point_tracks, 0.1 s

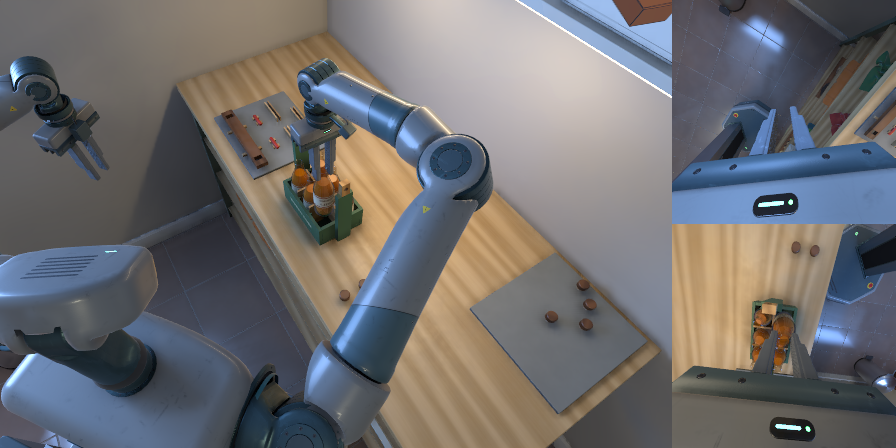R -32 -128 1016, -1 56 83, -85 43 -30, 25. L -580 -132 1020, 0 56 83, 35 -78 52, 24. Base. Camera 1034, 0 -56 -83
0: (320.8, 134.1, 0.917)
1: (329.8, 166.9, 1.023)
2: (314.0, 174.1, 1.009)
10: (71.6, 132.6, 0.921)
11: (103.0, 162.5, 1.032)
12: (91.4, 175.3, 1.009)
base: (0.000, 0.000, 0.000)

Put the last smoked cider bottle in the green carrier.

0: (320.9, 134.7, 0.918)
1: (325.5, 169.3, 1.021)
2: (318.3, 172.6, 1.015)
10: (71.5, 132.6, 0.921)
11: (102.9, 162.6, 1.032)
12: (91.3, 175.3, 1.009)
